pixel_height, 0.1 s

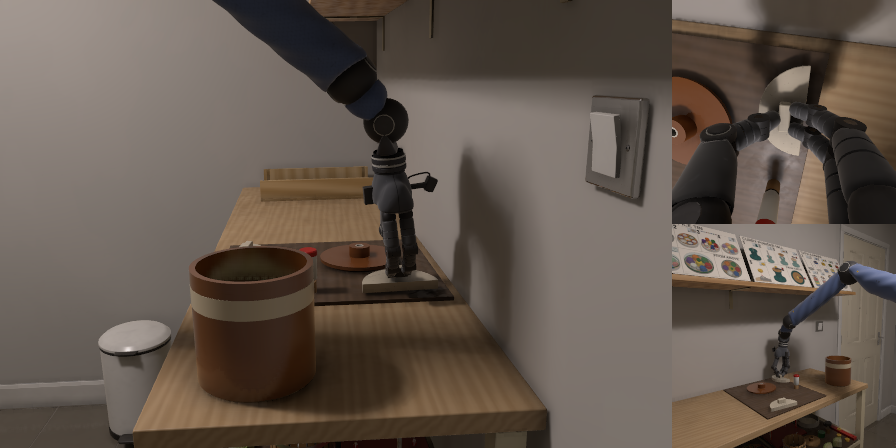R 106 341 1053, 8 99 9, 14 8 -99, 10, tips 0 -16 175, 15 16 177, -15 16 177. Base. Camera 400, 0 24 97, 100 2 0

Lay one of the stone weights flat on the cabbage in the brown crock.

R381245094500500500490t500527485i500477490m500479491 B500500500
